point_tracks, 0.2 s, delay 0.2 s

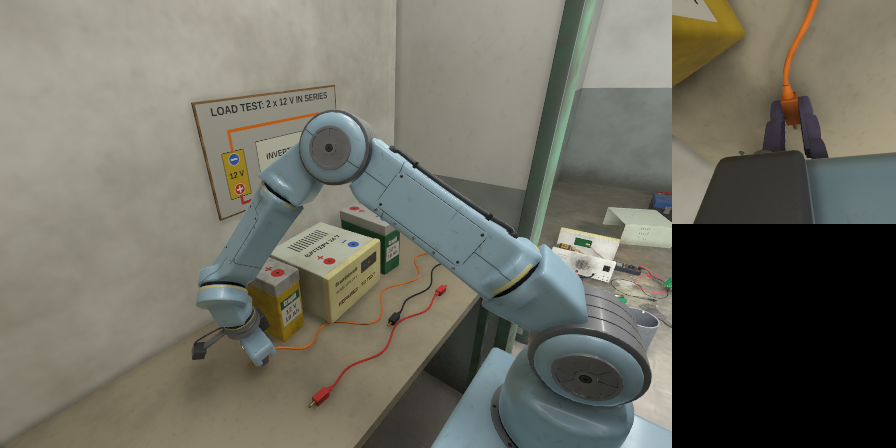R -163 273 687, 20 81 55, 62 32 -71, 15. Base. Camera 576, -6 -90 -44
0: (237.0, 314.6, 0.621)
1: (254.1, 347.1, 0.699)
2: (261.5, 357.1, 0.675)
base: (0.000, 0.000, 0.000)

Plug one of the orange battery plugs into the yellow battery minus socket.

0: (250.8, 323.3, 0.539)
1: (276.9, 353.6, 0.621)
2: (282.8, 359.9, 0.608)
